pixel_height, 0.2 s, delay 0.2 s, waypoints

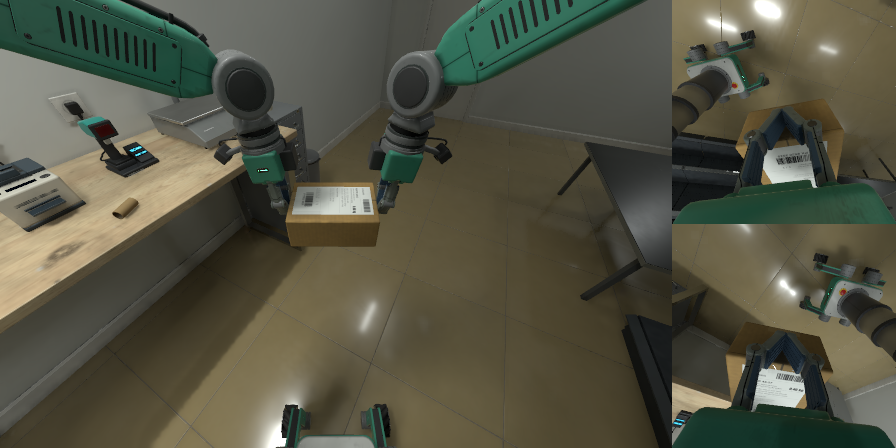R 89 300 346, -12 99 0, 0 0 -100, 0. L -101 301 346, 11 99 0, 0 0 100, 0. Base. Head 0 45. Camera 459, 0 71 71, 100 0 0

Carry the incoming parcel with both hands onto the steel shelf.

R375205160500500503500 L287205160500499497500 B495499493 E501500
